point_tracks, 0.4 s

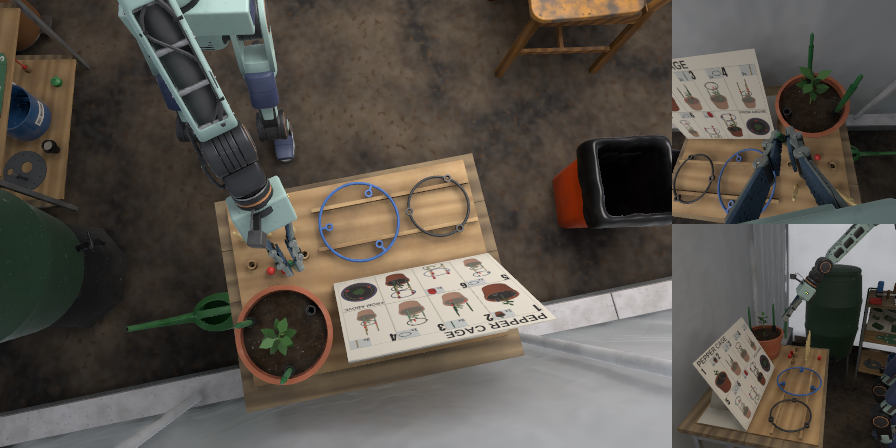R -84 75 832, 25 65 71, -90 42 -7, 10. Base. Camera 1097, 0 -17 -99
0: (267.7, 220.7, 0.746)
1: (298.0, 258.9, 0.833)
2: (283.3, 265.8, 0.831)
base: (0.000, 0.000, 0.000)

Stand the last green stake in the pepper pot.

0: (277.8, 258.4, 0.702)
1: (305.8, 296.9, 0.787)
2: (295.1, 301.7, 0.786)
